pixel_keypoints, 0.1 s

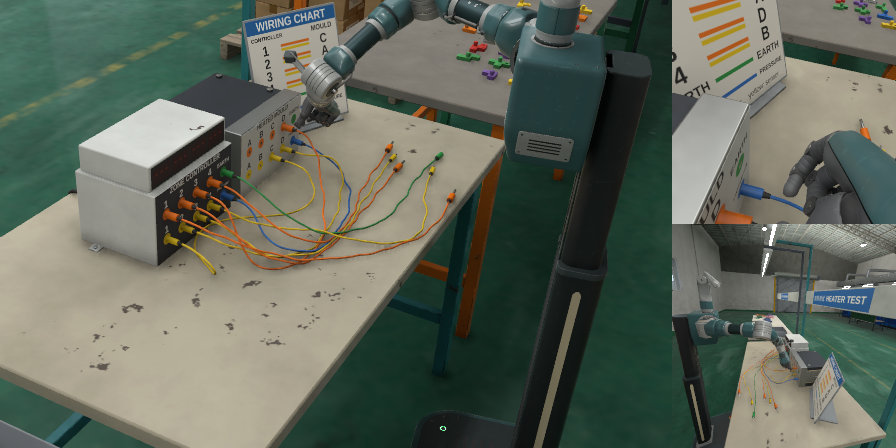R -78 -244 2223, -47 64 61, 54 -33 77, 11, tips 15 28 106, 18 64 108, 6 45 65, -10 42 57, -22 41 52. Base. Camera 1948, 7 -85 -53

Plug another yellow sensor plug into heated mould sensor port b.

R513304494487356499498351500t502499499i499502500m500498507r500499505l501499505
